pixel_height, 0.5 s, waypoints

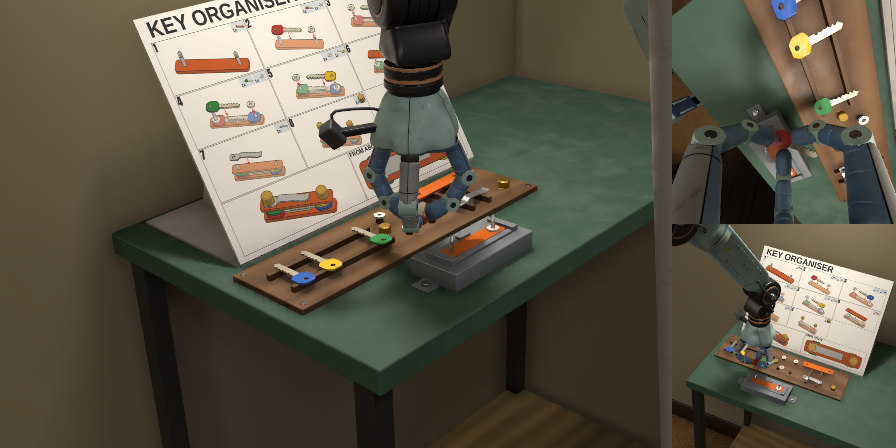R 61 436 924, 0 100 0, 21 0 98, 20, tips 0 -19 132, 15 8 132, -15 8 132. Base. Camera 495, -3 43 90, 100 6 0

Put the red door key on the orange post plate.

R451225055500561500485t500501499i498498498m502498498
